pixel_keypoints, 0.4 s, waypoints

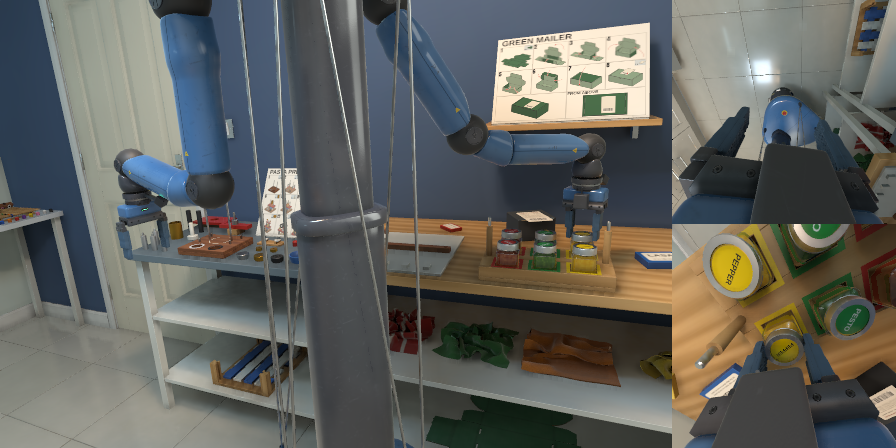R 648 26 1216, 7 96 26, -74 -12 66, 52. L -497 64 1218, 7 96 26, 63 -25 74, 94. Base. Camera 1284, -7 -96 -26

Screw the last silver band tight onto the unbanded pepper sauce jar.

R747448501757521487731509514 L303468500 B500500500
